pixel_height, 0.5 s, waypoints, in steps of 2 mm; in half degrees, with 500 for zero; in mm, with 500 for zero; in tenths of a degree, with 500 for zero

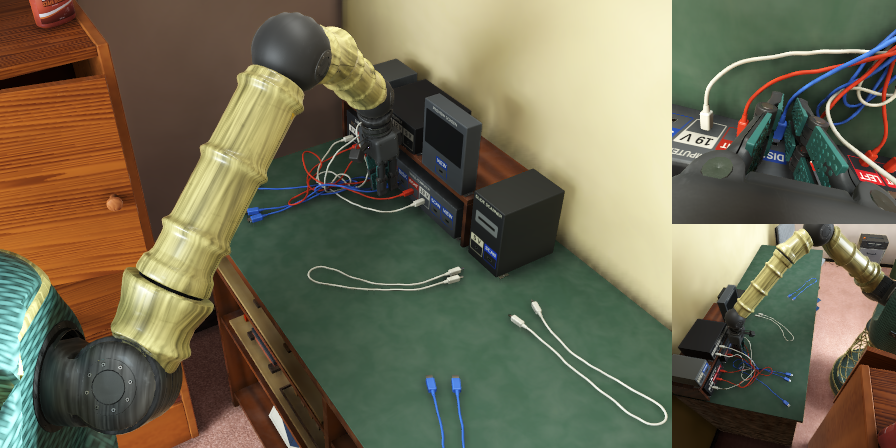R 80 996 1403, 11 99 7, -49 -1 87, 14. Base. Camera 1862, -2 62 78, 100 3 0

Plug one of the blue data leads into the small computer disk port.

R386181433500499500486 B500500500
